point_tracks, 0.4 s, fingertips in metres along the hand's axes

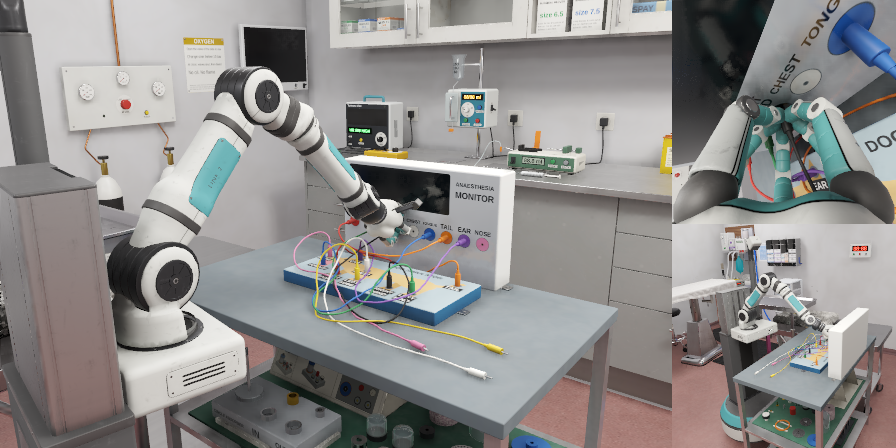R 158 12 1579, 40 26 88, -61 79 4, 10, tips 0 -10 140, 10 -2 141, 10 11 143, -10 11 143, -11 -2 141. Base. Camera 537, -2 -97 -26
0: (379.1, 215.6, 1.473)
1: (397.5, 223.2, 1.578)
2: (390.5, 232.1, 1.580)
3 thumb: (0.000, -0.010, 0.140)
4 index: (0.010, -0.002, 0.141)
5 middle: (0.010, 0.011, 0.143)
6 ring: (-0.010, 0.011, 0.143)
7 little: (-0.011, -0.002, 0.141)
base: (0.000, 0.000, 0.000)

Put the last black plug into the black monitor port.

0: (376.6, 216.5, 1.466)
1: (394.0, 225.6, 1.571)
2: (389.4, 231.6, 1.572)
3 thumb: (0.000, -0.009, 0.139)
4 index: (0.010, -0.001, 0.141)
5 middle: (0.008, 0.010, 0.142)
6 ring: (-0.008, 0.010, 0.142)
7 little: (-0.010, -0.001, 0.141)
